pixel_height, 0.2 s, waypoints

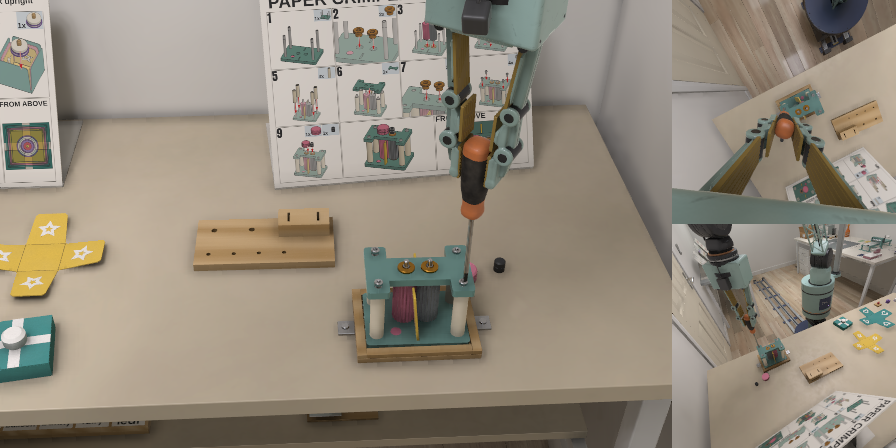R 155 579 824, 0 100 0, -85 0 53, 29. Base. Camera 869, 0 63 77, 100 0 0

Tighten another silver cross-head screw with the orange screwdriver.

R478156290500458500492 B500500500
